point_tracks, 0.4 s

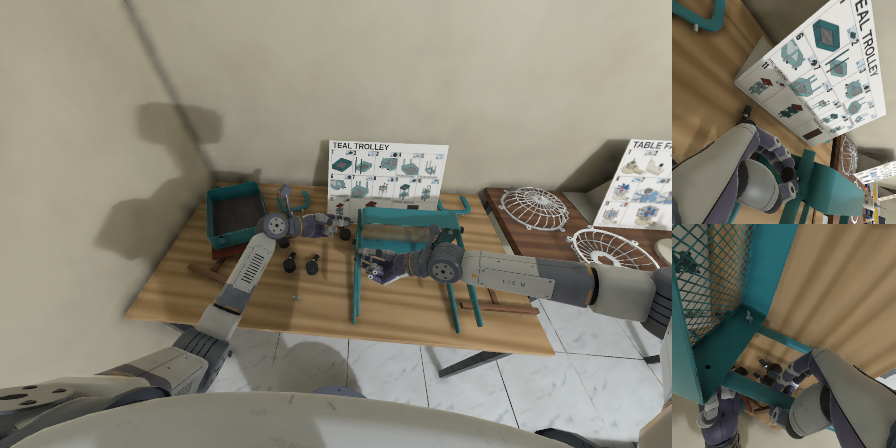R 68 88 631, -94 -25 21, 2 60 80, 16, tips 15 29 124, 24 60 126, 6 61 125, -10 43 56, -22 42 51. L 30 -5 689, 100 8 -3, -4 14 -99, 14, tips 15 -31 124, 24 -60 125, 6 -61 125, -10 -43 55, -22 -42 50. Base. Head 5 49. Camera 679, 0 -65 -76
0: (402.0, 266.9, 0.606)
1: (359.6, 251.1, 0.616)
2: (358.7, 257.4, 0.645)
3: (0.015, 0.029, 0.124)
4: (0.024, 0.060, 0.126)
5: (0.006, 0.061, 0.125)
6: (-0.010, 0.043, 0.056)
7: (-0.022, 0.042, 0.051)
10: (306.2, 218.4, 0.693)
11: (344.9, 222.2, 0.672)
12: (344.9, 220.7, 0.706)
13: (0.015, -0.031, 0.124)
14: (0.024, -0.060, 0.125)
15: (0.006, -0.061, 0.125)
16: (-0.010, -0.043, 0.055)
17: (-0.022, -0.042, 0.050)
base: (0.000, 0.000, 0.000)
head: (0.082, 0.859)

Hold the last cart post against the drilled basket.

0: (402.1, 266.8, 0.605)
1: (359.4, 252.4, 0.622)
2: (358.9, 256.1, 0.639)
3: (0.019, 0.041, 0.121)
4: (0.023, 0.051, 0.123)
5: (0.006, 0.057, 0.124)
6: (-0.010, 0.044, 0.056)
7: (-0.021, 0.041, 0.052)
10: (309.7, 218.2, 0.693)
11: (348.5, 221.9, 0.679)
12: (348.4, 221.1, 0.699)
13: (0.016, -0.042, 0.121)
14: (0.023, -0.055, 0.123)
15: (0.006, -0.055, 0.123)
17: (-0.021, -0.041, 0.051)
head: (0.083, 0.859)
